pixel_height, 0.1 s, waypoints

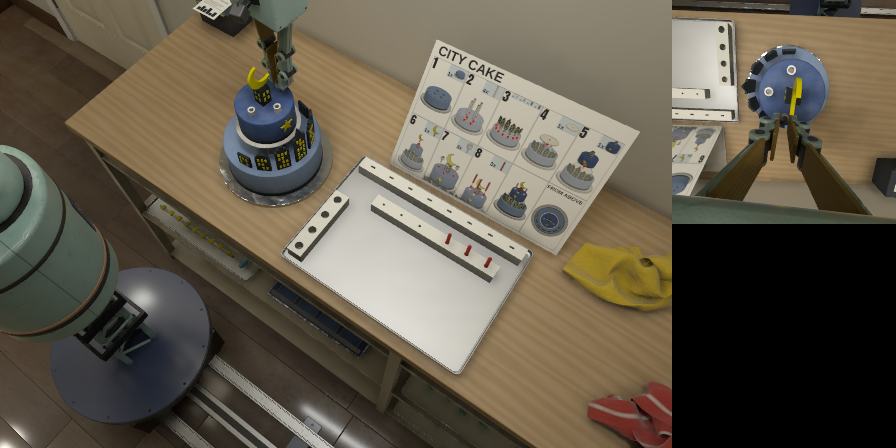R -133 796 772, 0 100 0, -75 0 67, 14. Base. Camera 1044, -2 88 47, 100 3 0

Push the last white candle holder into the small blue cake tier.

R280076239500500500498 B500500500
